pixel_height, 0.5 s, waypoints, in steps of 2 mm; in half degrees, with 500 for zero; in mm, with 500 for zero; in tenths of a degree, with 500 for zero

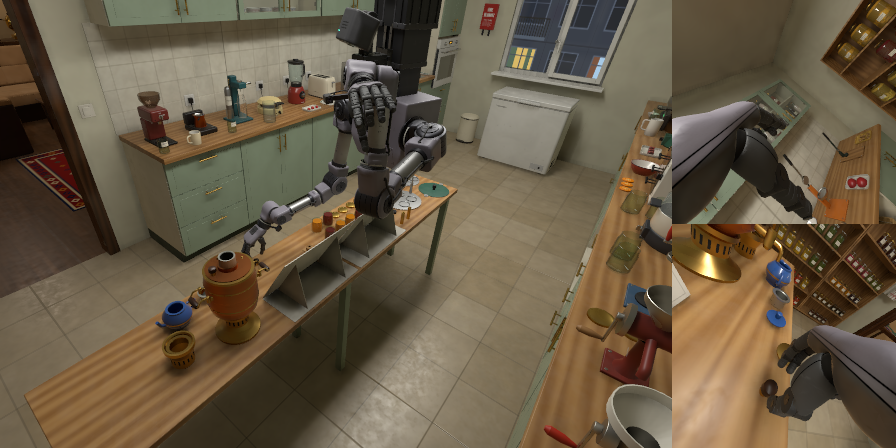R -333 1055 1312, 0 100 0, -81 0 -58, 42, tips 15 18 124, 23 76 126, 5 75 125, -11 40 66, -27 37 59. L 67 249 698, 17 69 -70, 11 69 71, 96, tips 15 12 123, 26 -105 124, 5 -106 125, -16 -106 122, -40 -102 103. Base. Camera 1117, 2 55 83, 100 -4 0

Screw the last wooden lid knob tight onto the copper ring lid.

R255259014500500500501t500500500i500499500m500500500r500500500l500500500 B500500500
